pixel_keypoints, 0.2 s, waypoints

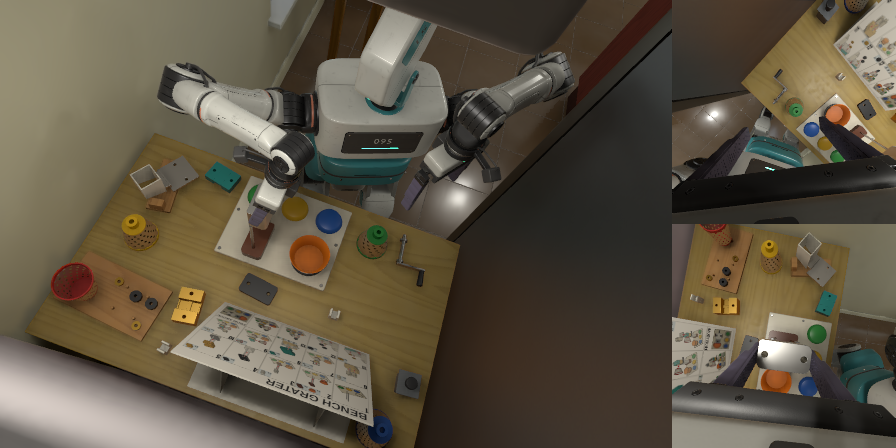R -169 -46 993, -36 31 88, 30 -86 42, 84. L 211 -78 960, -13 40 91, -81 49 -33, 128. Base. Camera 1171, 13 -40 -91

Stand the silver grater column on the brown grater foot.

R430433501411488504426440499 L613403501568469501617424501 B500500500
